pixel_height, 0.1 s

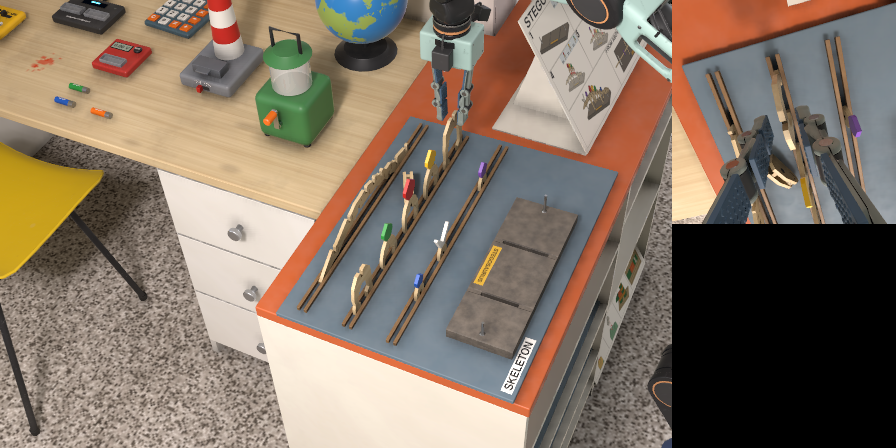R 109 1151 1342, 0 100 0, 88 0 -47, 27. Base. Camera 1277, -7 73 68, 100 9 0

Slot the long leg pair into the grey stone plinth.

R451116110500500500500 B500500500
